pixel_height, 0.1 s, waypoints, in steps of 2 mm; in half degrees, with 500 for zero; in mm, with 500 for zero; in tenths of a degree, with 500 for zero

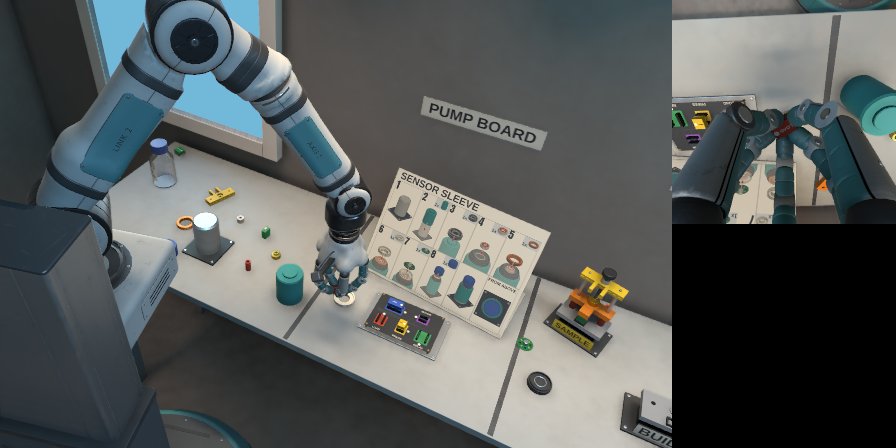R 61 874 781, 0 100 0, -12 0 99, 10, tips 0 -14 146, 17 -5 146, 7 11 146, -7 11 145, -15 -4 147. Base. Camera 1754, 4 67 74, 100 -6 0

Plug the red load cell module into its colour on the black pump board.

R352284443500465500504t500525483i465508474m486473478r514473478l535508473 B500501500
